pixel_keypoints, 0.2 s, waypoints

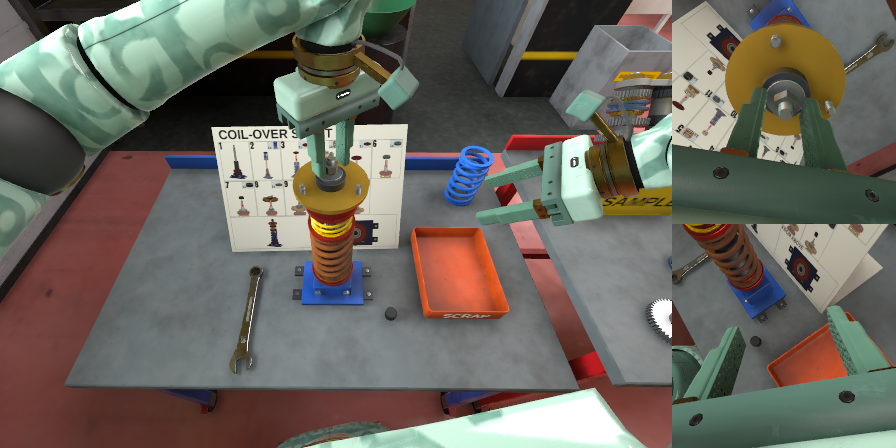R 233 -39 443, -64 18 75, 42 -73 54, 70. L -7 -86 403, 0 60 80, -80 48 -36, 29. Base. Head -10 53. Camera 645, 0 -60 -80

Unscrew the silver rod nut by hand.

R756423500 L492272503476407519512402485 B500500500 E501500
